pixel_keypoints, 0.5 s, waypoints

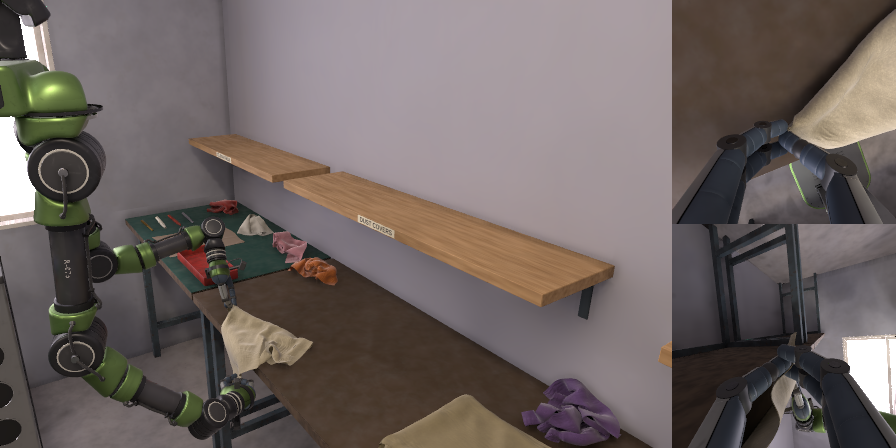R -276 438 1464, -20 -7 98, -98 7 -20, 0, tips 0 -1 145, 12 2 146, -12 5 147. L -335 251 1658, 21 92 34, 10 32 -94, 0, tips 0 3 143, 12 -5 147, -12 -1 144. Base. Camera 1607, 0 -94 -33

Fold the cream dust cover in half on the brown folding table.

R395755490400730491389731490t500523485i500483491m500480490 L383560497394612497394608497t500480488i500521489m500513493 B501500500
